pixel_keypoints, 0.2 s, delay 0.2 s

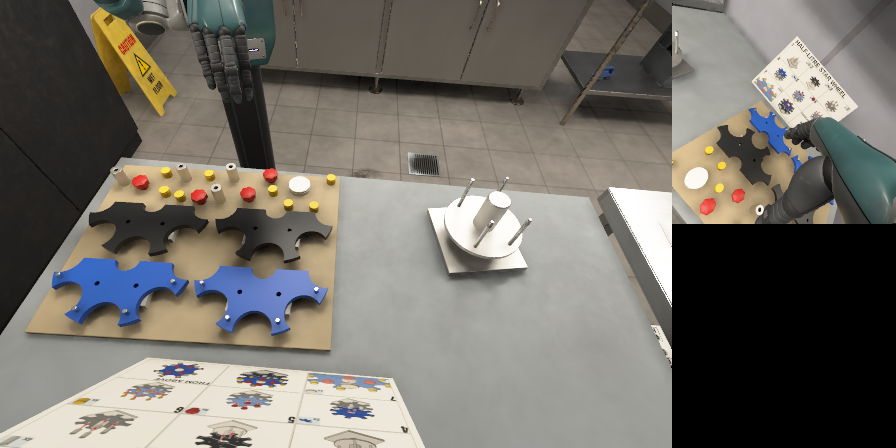R -155 -248 543, -3 59 81, 24 79 -56, 96, tips 15 -12 123, 21 106 124, 4 106 125, -13 107 122, -28 104 102. Base. Camera 611, 4 -59 -81

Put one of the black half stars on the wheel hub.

R389163522
